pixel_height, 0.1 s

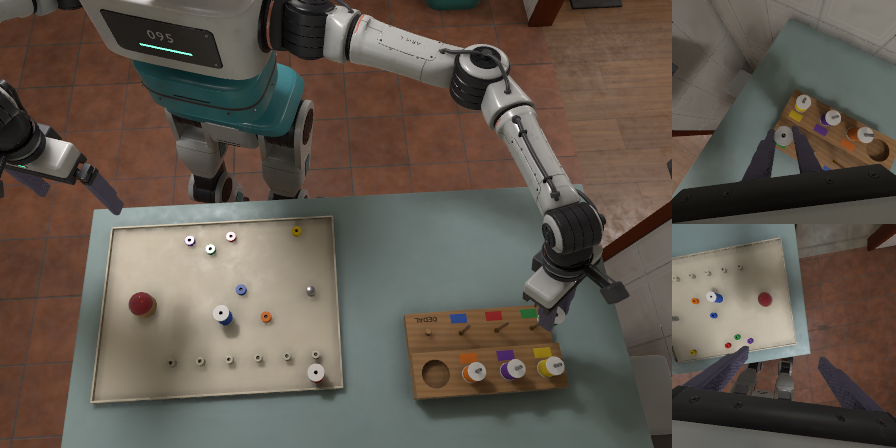R -443 787 378, 0 100 0, -97 0 25, 128. L 381 890 196, 23 94 -26, -75 0 -67, 31. Base. Camera 1030, 0 92 38, 100 0 0

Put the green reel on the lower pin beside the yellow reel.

R078196243 L551315135500500500497
